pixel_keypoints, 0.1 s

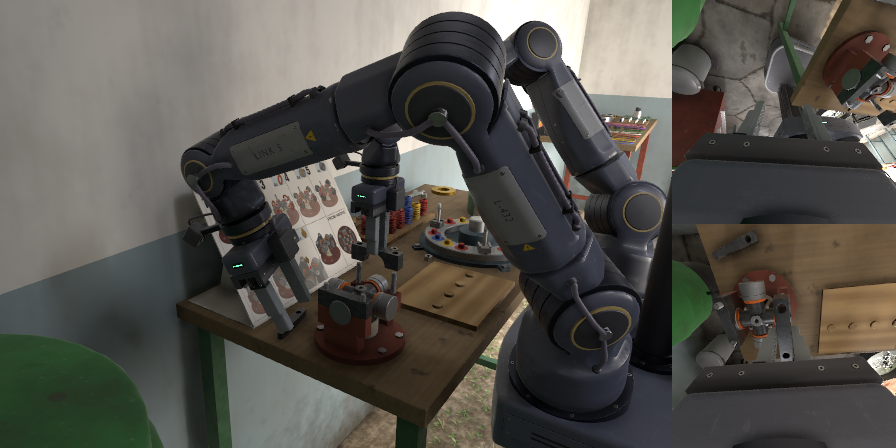R 75 39 948, -1 94 33, 57 -27 77, 20. L -60 116 719, 39 86 33, 34 -47 81, 54. Base. Camera 1375, 1 -94 -34

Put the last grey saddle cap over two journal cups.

R542438501537534509543529493 L418514500467600500445648500 B500500500
